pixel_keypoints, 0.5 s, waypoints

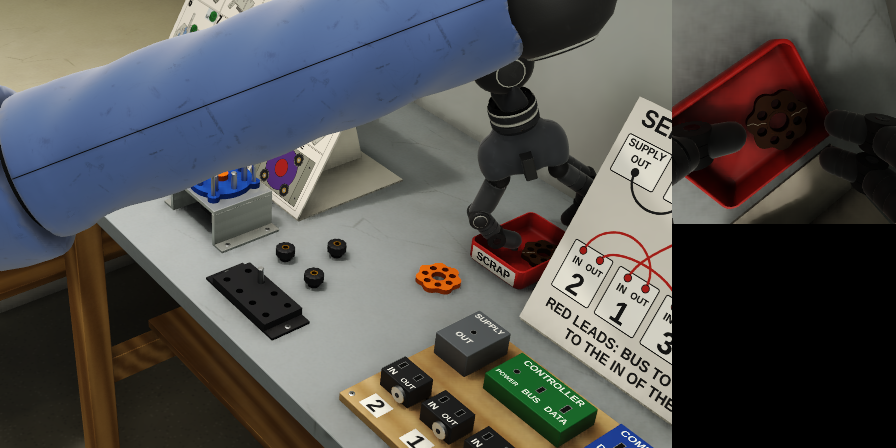R 270 13 1409, 29 78 56, 96 -27 -13, 56, tips 0 -40 165, 15 39 166, -15 39 166. Camera 832, 5 -82 -56

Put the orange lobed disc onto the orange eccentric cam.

R670365477647489480709488469t500499500i500501501m500501501
